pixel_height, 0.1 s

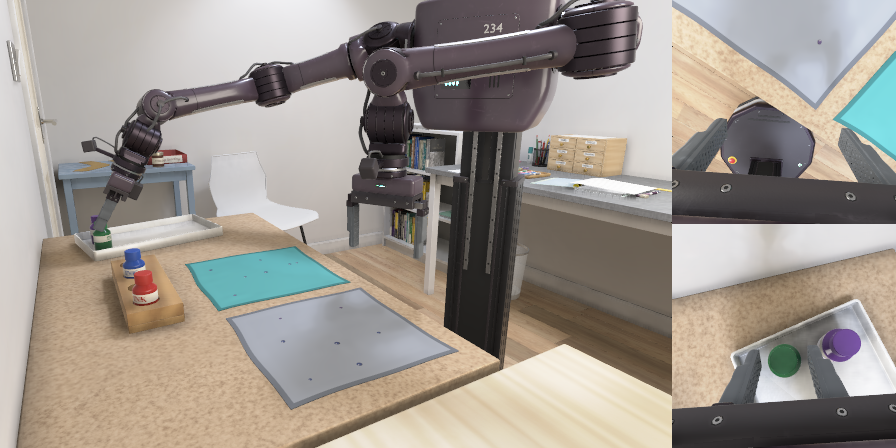R -521 265 976, -46 87 -19, -38 0 93, 45. L 85 243 748, 0 100 0, -86 0 50, 110. Base. Camera 335, 0 27 96, 100 0 0

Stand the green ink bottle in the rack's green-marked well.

R100221070500500500469 L384244092500500500500 B500500500
